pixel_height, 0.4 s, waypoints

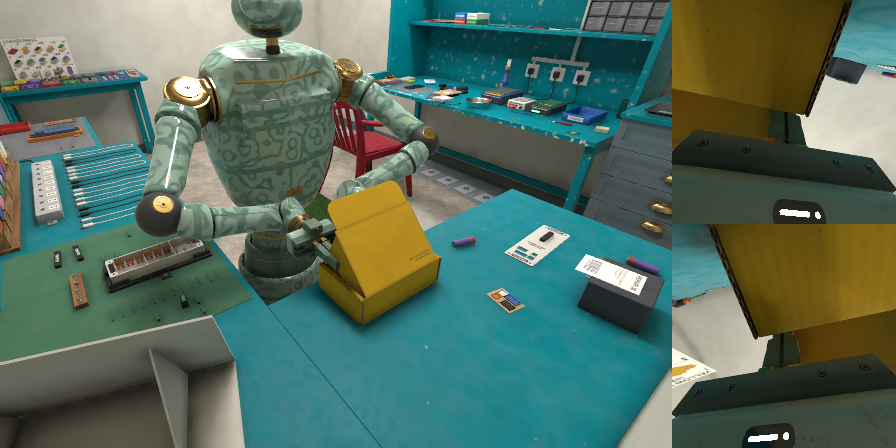R -1 479 616, 58 7 -82, 82 -2 58, 2. L 166 480 739, 60 5 -80, 80 1 60, 2. Base. Camera 578, 0 53 85, 100 1 0

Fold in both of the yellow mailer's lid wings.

R336262096500502502540 L406229097501500501498 B500500500
